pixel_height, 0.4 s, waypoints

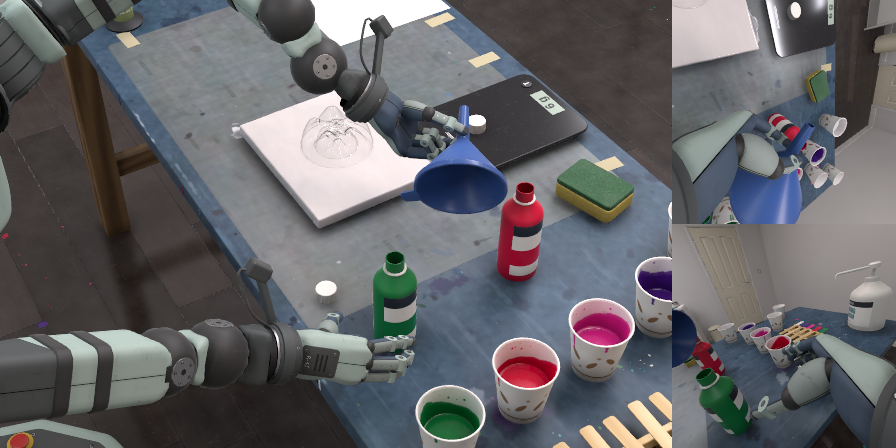R 9 961 835, 42 50 76, 87 0 -49, 78, tips 13 -6 104, 17 85 106, 4 85 106, -10 85 102. L 128 900 1103, 94 3 -35, -6 -97 -23, 6, tips 13 -26 104, 13 -51 105, 5 -38 52, -9 -36 47. Camera 1104, -2 69 73, 100 3 0

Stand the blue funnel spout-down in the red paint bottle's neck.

R370331143500500500501t500500500i500500500m500500500r500500500 L478133215441486507494t502485495i503514495m500500500r500500500
